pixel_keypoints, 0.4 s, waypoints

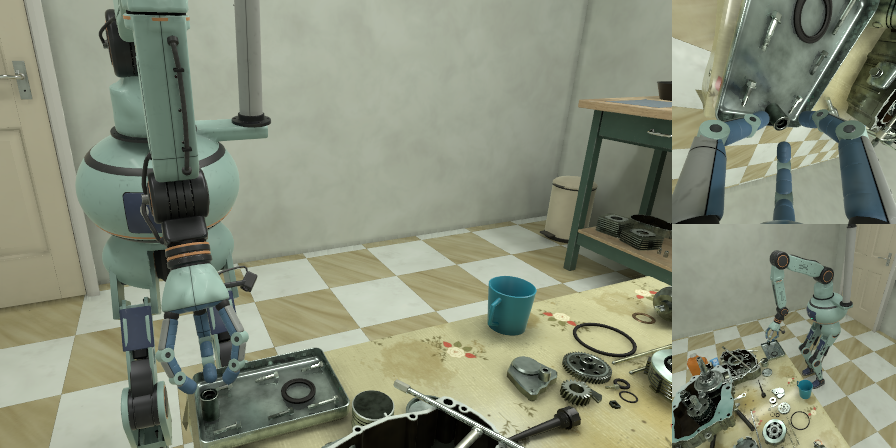R -170 204 623, 20 97 -11, 24 -16 -96, 40, tips 0 -28 147, 24 14 147, -24 14 147. Camera 474, 0 -93 -36

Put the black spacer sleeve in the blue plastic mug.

R360621506375746503375759510t500500499i501500499m500500500
